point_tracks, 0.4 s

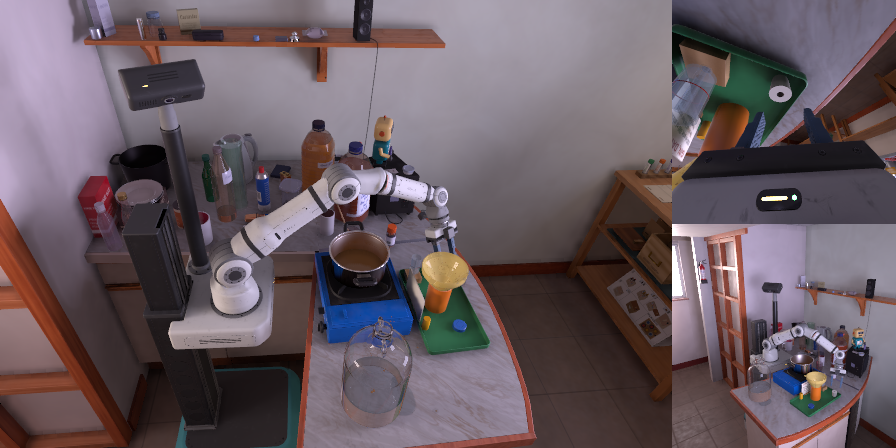R 388 115 1512, 25 93 28, 79 -36 50, 56. Base. Camera 2037, 4 -77 -63
0: (439.0, 224.0, 1.479)
1: (438.0, 259.9, 1.493)
2: (452.3, 251.4, 1.531)
base: (0.000, 0.000, 0.000)

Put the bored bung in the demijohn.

0: (439.5, 232.1, 1.490)
1: (438.4, 267.8, 1.504)
2: (452.6, 259.2, 1.542)
